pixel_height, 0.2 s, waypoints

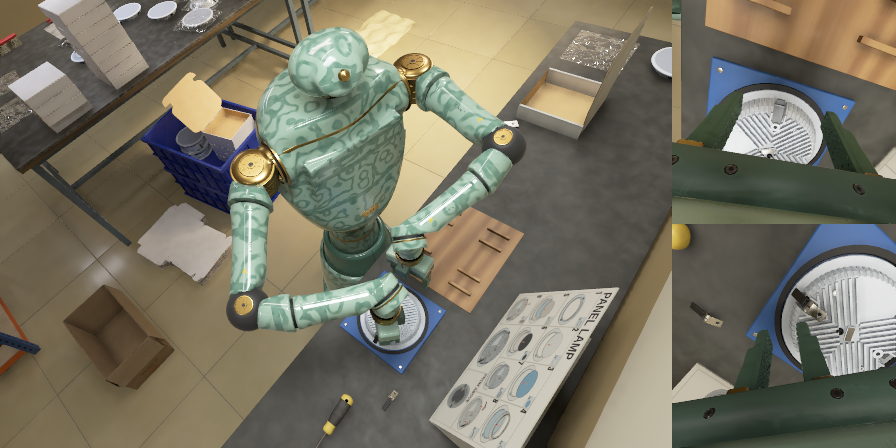R -43 984 302, -9 99 -11, -15 9 98, 26. L 39 987 457, 1 100 -1, 81 -1 -58, 80. Base. Camera 1087, -14 83 54, 99 17 0

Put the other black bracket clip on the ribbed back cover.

R385341099489545499500 L410276099 B500500500
